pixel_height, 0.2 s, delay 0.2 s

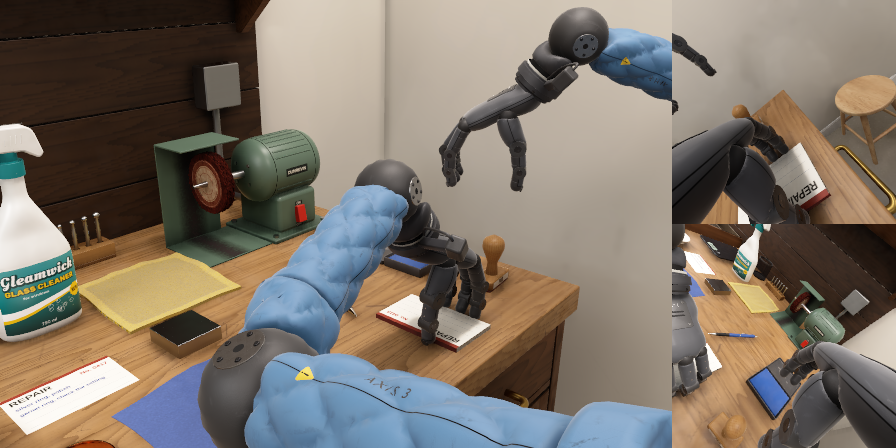R 206 269 876, 0 100 0, -92 0 40, 73, tips 16 2 124, 28 91 124, 6 91 125, -17 92 121. L 137 407 720, 1 100 1, -69 1 -72, 71, tips 17 -3 124, 27 -89 124, 6 -90 124, -16 -86 121. Camera 424, -1 36 93, 100 2 0

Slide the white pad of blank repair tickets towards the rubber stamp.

R483177155500500500501t500500500i500500500m500499500r500500500 L452315016501500500485t501493501i500505500m500502500r500501500
